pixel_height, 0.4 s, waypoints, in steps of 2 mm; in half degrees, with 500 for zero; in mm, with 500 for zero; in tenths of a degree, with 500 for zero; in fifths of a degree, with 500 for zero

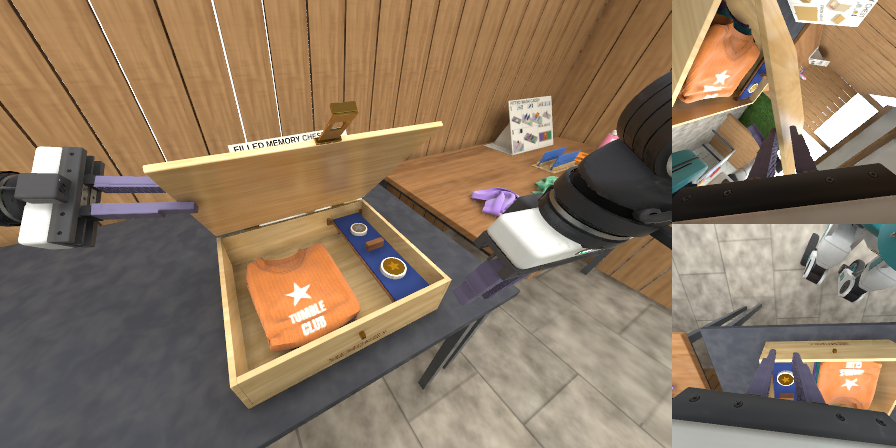R 207 284 201, -7 97 23, -96 0 -27, 30. L -227 179 296, 95 15 26, -12 -63 77, 22. Base. Head 0 38. Camera 1296, 0 62 79, 100 0 0

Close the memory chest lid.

R474290506500500500500 L192212550509505510503 B500500500 E501500
